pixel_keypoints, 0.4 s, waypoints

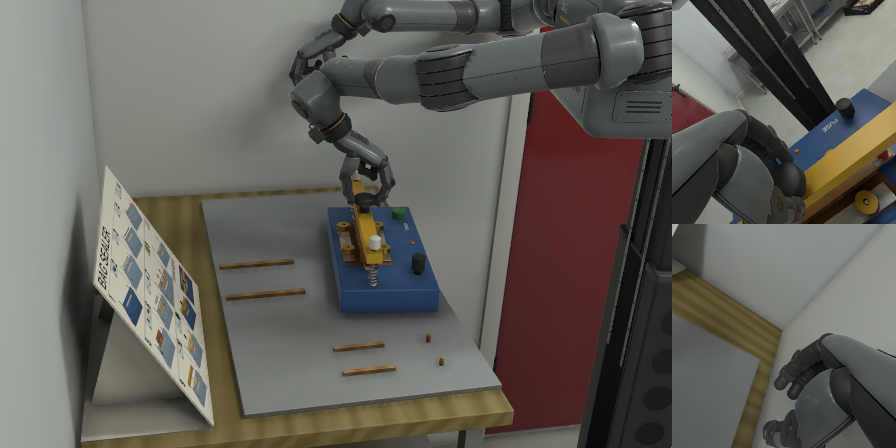R -46 -300 1890, -3 90 44, -100 -2 -4, 34, tips 16 22 124, 26 72 125, 6 72 125, -13 40 67. L 56 -52 1653, -4 89 45, -100 -1 -6, 34, tips 17 -21 123, 26 -72 124, 6 -72 125, -14 -43 56. Base. Camera 840, 3 -90 -44

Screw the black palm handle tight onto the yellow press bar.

R480217500491298500464297500t500500500i500501500m500500500r500500500 L531372501519455506536462494t500489498i500506499m500506499r500501501 B500500500
